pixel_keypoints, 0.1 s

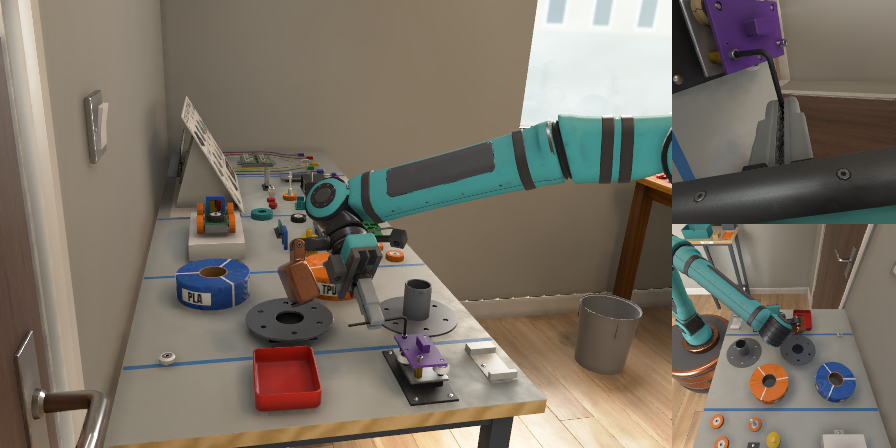R 57 140 861, 26 76 -60, 21 -65 -73, 3. Base. Camera 494, 4 -95 -32

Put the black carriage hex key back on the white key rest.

R517545505535644501538633505 B500500500
